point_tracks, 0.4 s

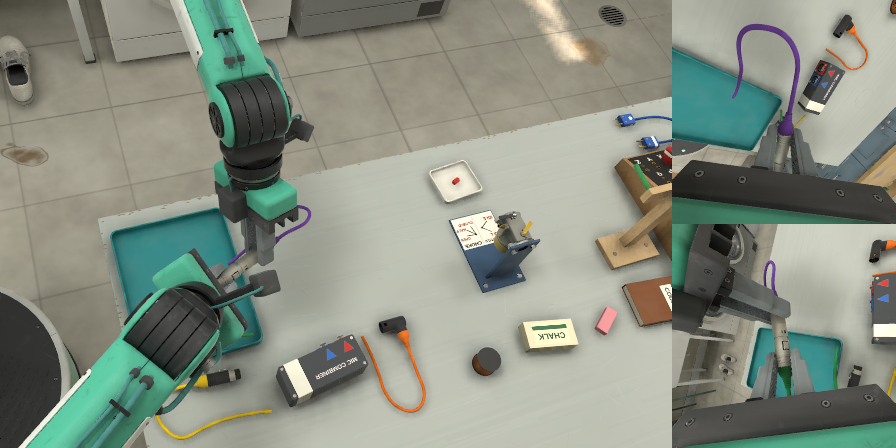R -146 73 864, 7 -17 98, 56 82 10, 17. L -102 34 895, -2 77 64, 68 48 -56, 17. Camera 988, 15 -48 -86
0: (194.8, 307.7, 0.746)
1: (211.9, 268.0, 0.862)
2: (228.9, 291.9, 0.866)
10: (253.2, 174.8, 0.819)
11: (267.0, 256.2, 0.885)
12: (249.5, 242.0, 0.905)

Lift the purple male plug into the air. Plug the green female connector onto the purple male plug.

0: (196.7, 306.1, 0.748)
1: (218.4, 271.7, 0.865)
2: (227.5, 284.5, 0.867)
10: (247.6, 178.9, 0.816)
11: (256.6, 257.4, 0.885)
12: (247.3, 249.6, 0.897)
